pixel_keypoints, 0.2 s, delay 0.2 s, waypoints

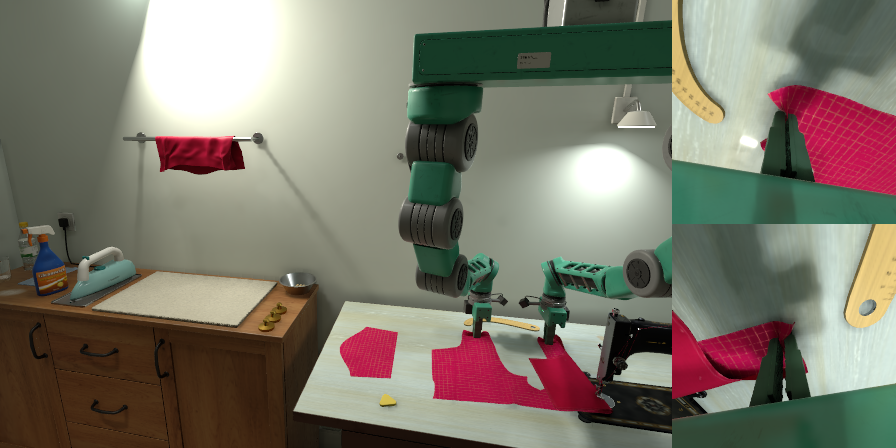R 670 381 1259, 1 97 24, 20 -24 95, 6. L 458 373 1298, 1 97 26, -9 26 -96, 2. Base. Camera 1448, -1 -97 -25

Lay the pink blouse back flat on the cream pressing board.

R711626500708680503707675496 L639618500637672496634665503 B500500500
